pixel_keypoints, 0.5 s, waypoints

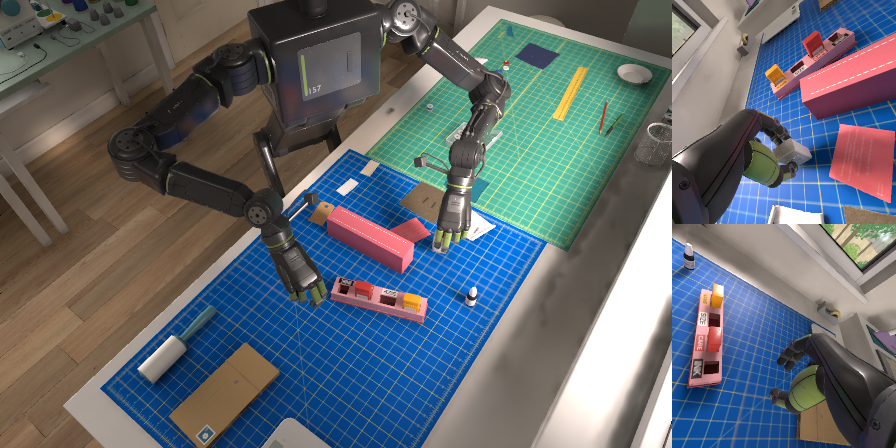R -59 147 1132, 5 63 78, 61 60 -52, 36, tips 15 21 124, 24 72 125, 6 72 125, -10 41 66, -21 39 59. L 270 37 1311, 4 64 77, 26 -75 61, 28, tips 15 -25 124, 24 -68 125, 6 -68 125, -10 -40 66, -22 -39 60. Base. Camera 1102, -5 -63 -77

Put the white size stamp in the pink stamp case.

R467553500464585502481614499t500499500i500500500m500501500r500500500l500500500 L611475502605515499604529506t500494500i500509500m500508500r500500500l500500500 B500500500
